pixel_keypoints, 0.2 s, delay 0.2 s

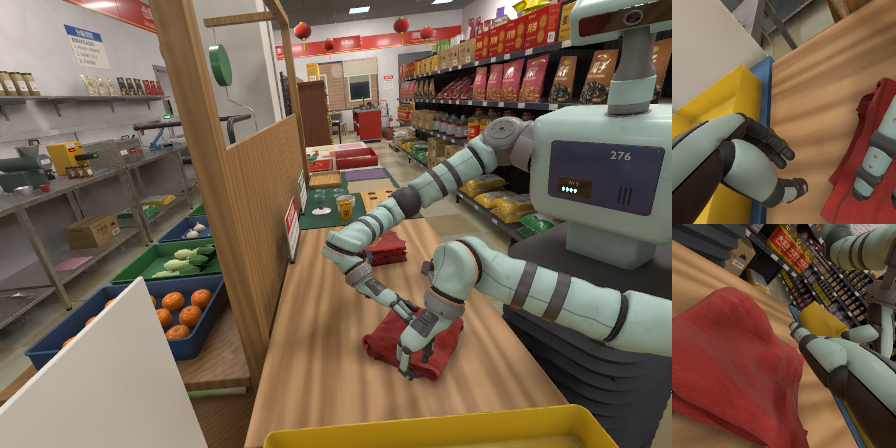R 119 222 693, 21 94 26, 65 7 -76, 24, tips 46 87 62, 22 118 85, 3 129 86. L 145 247 562, 18 86 47, 84 -38 39, 22, tips 13 -22 104, 17 -56 105, 3 -57 105. Base. Camera 1333, -10 -92 -37

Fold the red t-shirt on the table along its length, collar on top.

R538574489537641501551656488t500500500i500503496m500500500 L576632500588697498573715502t500500500i500500500m501500500 B500500500
